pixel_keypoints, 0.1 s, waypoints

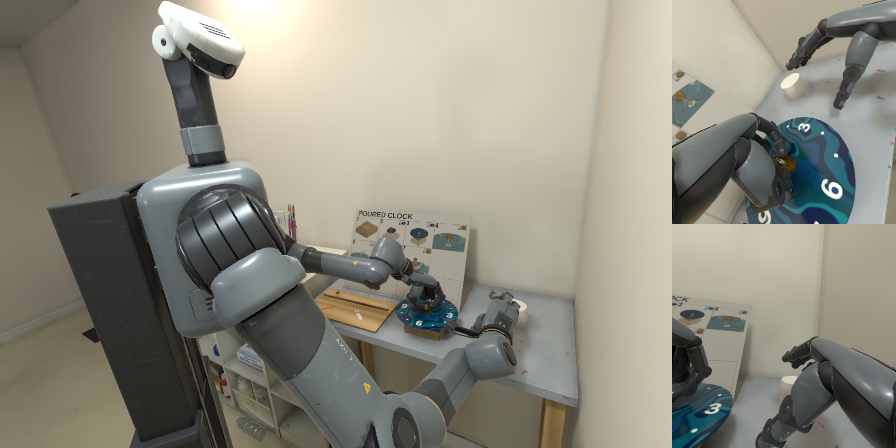R 385 234 830, 13 32 94, 64 -75 16, 96, tips 17 -13 122, 29 104 124, 6 107 125, -18 107 121. L 257 242 916, 12 95 30, -92 22 -32, 6, tips 17 -30 107, 25 -61 109, 6 -44 68, -13 -41 60. Base. Camera 592, -11 -95 -30

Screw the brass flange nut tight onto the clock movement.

R663629499634660499660608500t500500500i500502500m500500500r500499500 L587569500586626507592627492t501492498i499508496m500500497r500499497 B500500500
